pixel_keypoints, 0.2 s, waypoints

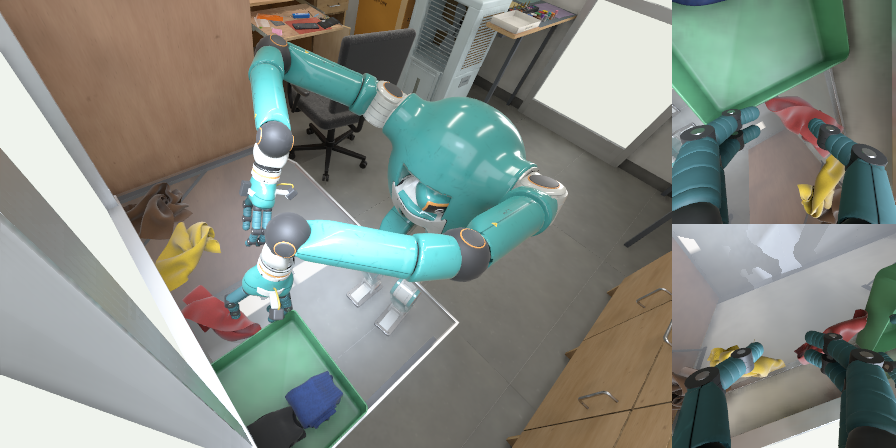R -203 20 758, -34 82 47, 46 58 -68, 45, tips 0 -32 145, 12 31 146, -12 31 146. L -164 179 649, -38 69 62, -89 -9 -44, 54, tips 0 36 145, 12 -35 146, -12 -34 146. Base. Camera 1574, 12 -61 -78

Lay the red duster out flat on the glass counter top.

R431438519414493513423516514t500500500i500500500m500500500 L429579503396635496434626510t500500500i500500500m500500500
